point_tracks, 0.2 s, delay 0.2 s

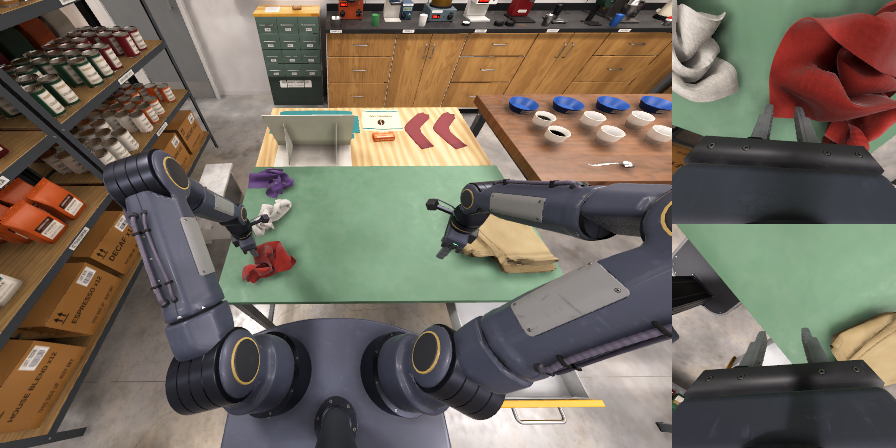R 321 70 671, 0 57 82, 47 -72 50, 50. L -321 103 875, 1 59 81, 44 72 -54, 30. Base. Head 0 55. Camera 1591, 0 -57 -82
0: (460.7, 223.5, 0.572)
1: (439.6, 255.6, 0.653)
2: (445.0, 237.5, 0.688)
10: (242.3, 232.1, 0.779)
11: (254.5, 254.4, 0.862)
12: (251.4, 244.4, 0.889)
base: (0.000, 0.000, 0.000)
head: (0.000, 0.960)

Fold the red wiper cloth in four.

0: (460.7, 223.4, 0.572)
1: (439.6, 255.5, 0.653)
2: (445.0, 237.4, 0.688)
10: (242.8, 232.6, 0.781)
11: (254.8, 254.5, 0.865)
12: (251.9, 245.3, 0.890)
